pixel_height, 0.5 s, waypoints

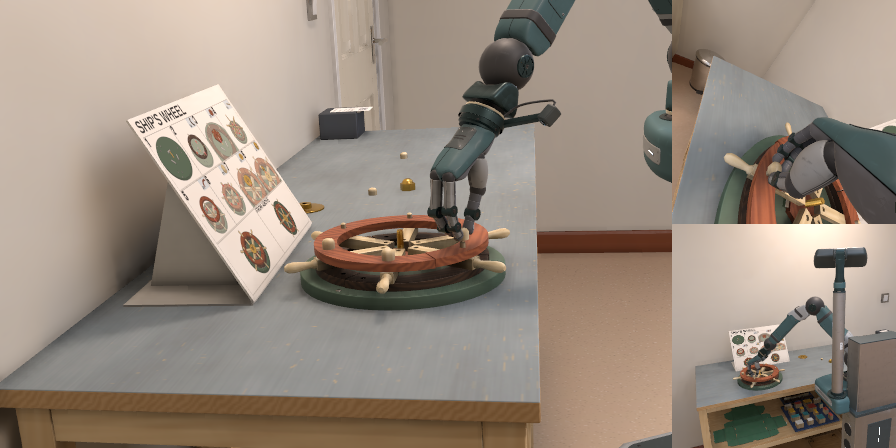R 149 331 1207, 0 100 0, -80 0 -60, 9, tips 15 35 124, 24 61 126, 7 56 125. Base. Camera 417, -2 25 97, 100 7 0

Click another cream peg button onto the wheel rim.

R460227085500500500491t500509497i498493497m500499499
